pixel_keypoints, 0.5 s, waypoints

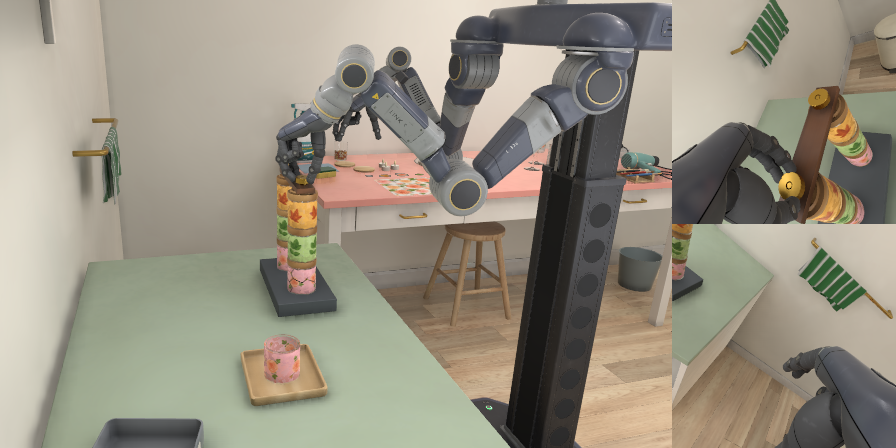R 63 -247 1630, -3 95 32, -96 7 -28, 96, tips 15 -12 123, 23 106 124, 6 106 125, -10 40 66, -22 39 60. L -65 -95 1120, -3 95 32, 88 18 -45, 20, tips 13 -29 124, 24 -64 125, 6 -63 124, -10 -43 56, -22 -42 51. Base. Camera 1344, 3 -95 -32

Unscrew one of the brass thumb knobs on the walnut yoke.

R523303500t500500500i500500500m500500500r500500500l500500500 L466333501472427506459425496t506481494i499508498m500506498r500500500l501501501 B500500500
